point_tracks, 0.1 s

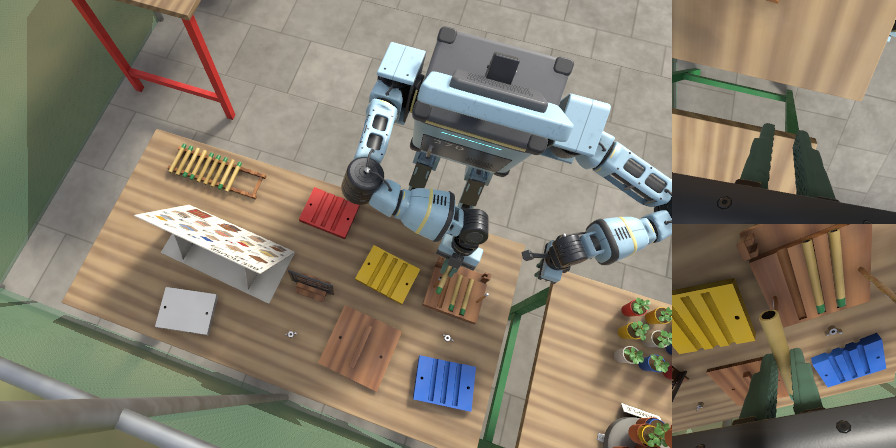R 324 135 1368, -14 61 78, 89 42 -17, 14. L 622 142 1441, 3 34 94, 34 -89 31, 20. Base. Camera 1540, -3 -33 -94
0: (461.5, 245.7, 1.274)
1: (441.6, 267.0, 1.371)
2: (452.5, 272.0, 1.365)
10: (555.1, 258.8, 1.329)
11: (540.4, 263.5, 1.447)
12: (537.7, 275.5, 1.435)
base: (0.000, 0.000, 0.000)

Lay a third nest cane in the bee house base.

0: (465.2, 252.8, 1.301)
1: (449.1, 274.7, 1.396)
2: (455.6, 277.1, 1.394)
10: (555.2, 258.8, 1.329)
11: (540.4, 263.5, 1.448)
12: (537.7, 275.5, 1.435)
